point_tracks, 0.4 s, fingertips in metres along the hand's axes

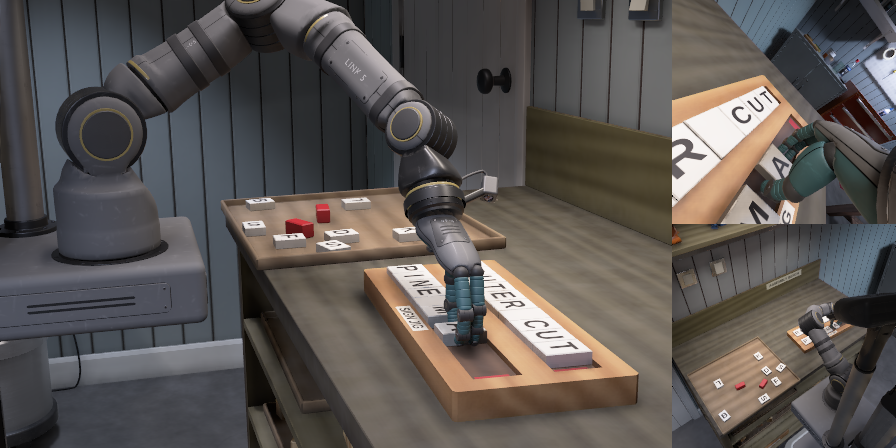R 130 106 987, 3 97 23, 17 22 -96, 40, tips 13 13 105, 18 66 106, 3 65 105. Base. Camera 369, -3 -97 -23
0: (460.1, 212.4, 0.960)
1: (451.8, 315.8, 1.016)
2: (468.9, 334.2, 0.958)
3 thumb: (0.013, 0.013, 0.105)
4 index: (0.018, 0.066, 0.106)
5 middle: (0.003, 0.065, 0.105)
base: (0.000, 0.000, 0.000)

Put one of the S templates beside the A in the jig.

0: (459.3, 198.3, 0.961)
1: (451.0, 302.3, 1.017)
2: (468.1, 319.8, 0.960)
5 middle: (0.003, 0.066, 0.105)
